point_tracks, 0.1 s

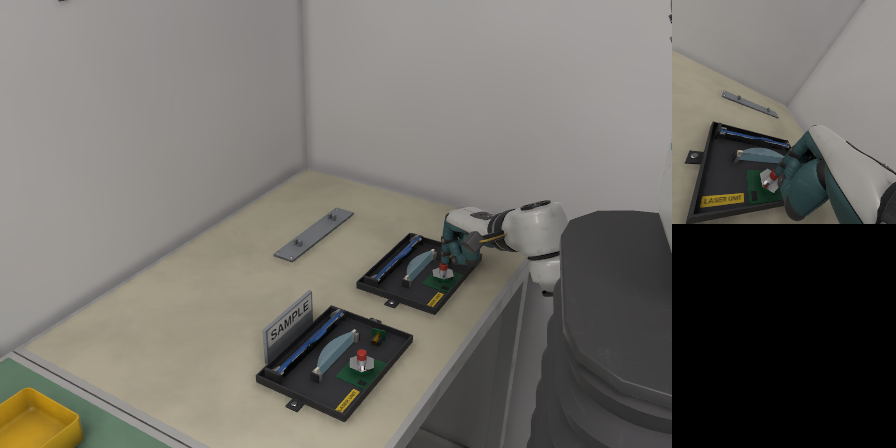R 192 59 1188, -25 66 71, -43 -73 53, 0, tips 21 44 80, 17 47 124, 6 43 75, -10 40 66, -22 39 59. Base. Camera 1477, -1 -88 -48
0: (473.8, 210.6, 1.103)
1: (449.4, 261.7, 1.183)
2: (443.5, 252.9, 1.193)
3: (0.021, 0.044, 0.080)
4: (0.017, 0.047, 0.124)
5: (0.006, 0.043, 0.075)
6: (-0.010, 0.040, 0.066)
7: (-0.022, 0.039, 0.059)
base: (0.000, 0.000, 0.000)

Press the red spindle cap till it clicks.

0: (475.3, 194.8, 1.089)
1: (450.5, 247.5, 1.169)
2: (444.5, 238.7, 1.180)
3: (0.021, 0.044, 0.081)
5: (0.006, 0.044, 0.075)
6: (-0.010, 0.040, 0.067)
